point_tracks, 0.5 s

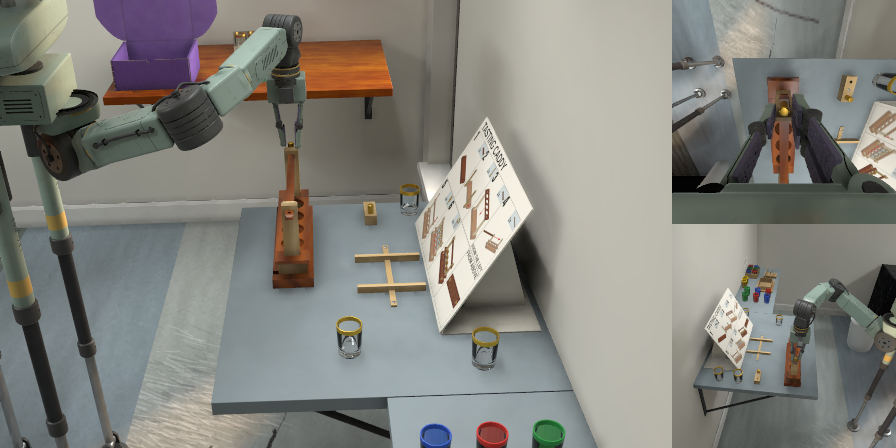R -103 -196 1840, 4 87 50, 100 -5 1, 20. Base. Camera 942, -2 -87 -49
0: (285.6, 86.2, 1.781)
1: (280.5, 137.0, 1.840)
2: (298.3, 136.1, 1.841)
base: (0.000, 0.000, 0.000)

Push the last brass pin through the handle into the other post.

0: (314.5, 84.1, 1.772)
1: (305.4, 135.4, 1.830)
2: (328.6, 134.4, 1.831)
